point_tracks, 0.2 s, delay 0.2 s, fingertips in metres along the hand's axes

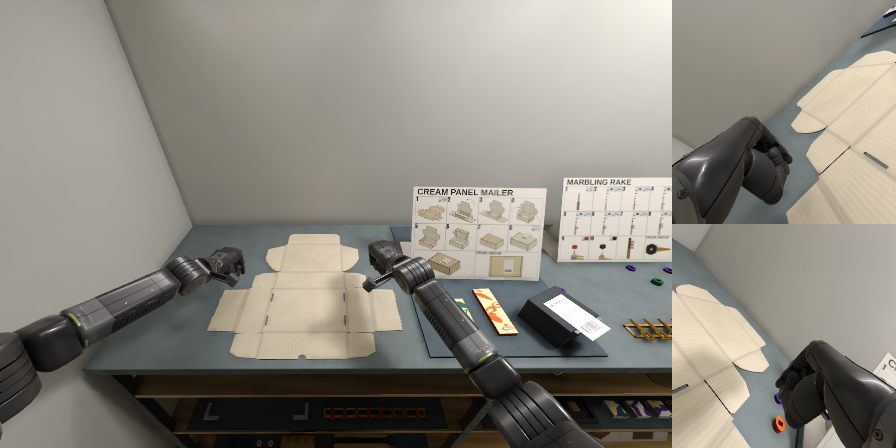R 117 121 805, -7 45 89, -34 -85 40, 0, tips 21 44 80, 17 48 124, 6 43 74, -10 40 66, -22 39 60. L -295 149 804, 7 58 81, -21 80 -56, 0, tips 21 -44 80, 17 -48 125, 6 -44 74, -10 -40 66, -22 -39 60. Base. Head 0 35. Camera 650, 0 -82 -58
0: (380.9, 248.0, 0.698)
1: (373.6, 264.7, 0.801)
2: (371.0, 258.9, 0.809)
3 thumb: (0.021, 0.044, 0.080)
4 index: (0.017, 0.048, 0.124)
5 middle: (0.006, 0.043, 0.074)
6 ring: (-0.010, 0.040, 0.066)
7 little: (-0.022, 0.039, 0.060)
10: (224.3, 251.9, 0.706)
11: (239.1, 273.6, 0.798)
12: (241.8, 267.8, 0.809)
13 thumb: (0.021, -0.044, 0.080)
14 index: (0.017, -0.048, 0.125)
15 middle: (0.006, -0.044, 0.074)
16 ring: (-0.010, -0.040, 0.066)
17 little: (-0.022, -0.039, 0.060)
base: (0.000, 0.000, 0.000)
head: (0.001, 0.609)

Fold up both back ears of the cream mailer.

0: (382.5, 249.5, 0.703)
1: (374.1, 270.9, 0.796)
2: (371.9, 265.1, 0.806)
10: (224.5, 251.9, 0.706)
11: (239.2, 273.6, 0.798)
12: (241.9, 267.8, 0.809)
